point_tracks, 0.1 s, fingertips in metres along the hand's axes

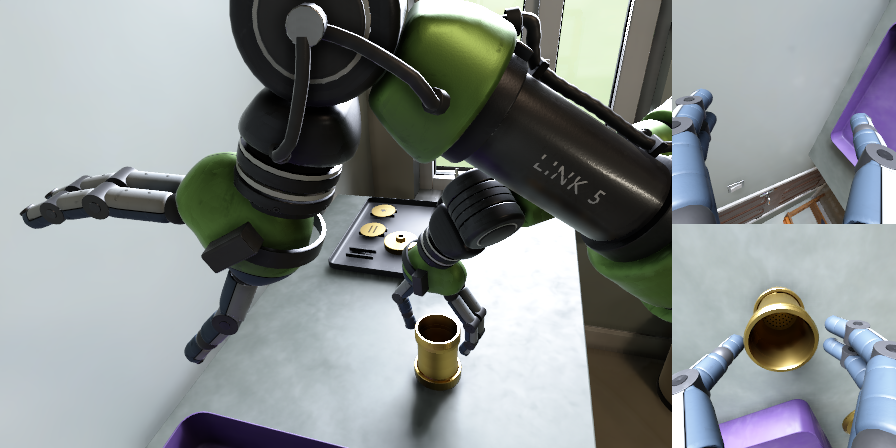R 154 160 680, 17 86 49, 78 18 -59, 76, tips 0 -47 146, 12 46 147, -12 46 147. L -148 42 331, -82 40 41, 55 75 36, 126, tips 0 75 145, 12 -74 147, -12 -74 147. Base. Camera 598, -12 -85 -51
0: (431.9, 264.6, 0.622)
1: (409.1, 319.5, 0.709)
2: (468.0, 340.0, 0.651)
3 thumb: (0.000, -0.047, 0.146)
4 index: (0.012, 0.046, 0.147)
5 middle: (-0.012, 0.046, 0.147)
10: (255.1, 213.6, 0.281)
11: (198.9, 345.6, 0.357)
12: (55.9, 203.8, 0.304)
13 thumb: (0.000, 0.075, 0.145)
14 index: (0.012, -0.074, 0.147)
15 middle: (-0.012, -0.074, 0.147)
base: (0.000, 0.000, 0.000)

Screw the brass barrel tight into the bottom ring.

0: (432.0, 264.8, 0.619)
1: (404.0, 330.1, 0.688)
2: (469.3, 326.5, 0.673)
5 middle: (-0.012, 0.047, 0.147)
10: (255.1, 213.3, 0.281)
11: (198.9, 345.5, 0.357)
12: (56.0, 203.7, 0.305)
